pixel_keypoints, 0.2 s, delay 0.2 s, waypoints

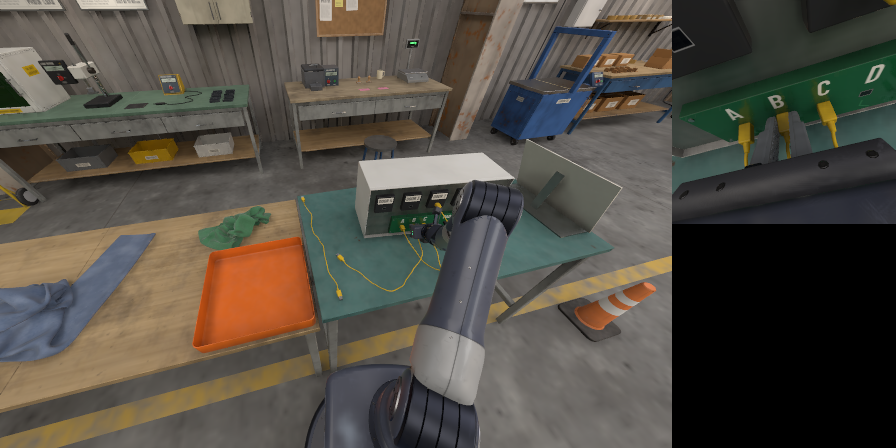R 337 11 961, -10 -16 98, 99 -10 9, 15. Base. Head 0 45. Camera 760, 0 -71 -70

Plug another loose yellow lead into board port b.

R591511499571504499582502500 B500501500 E505499
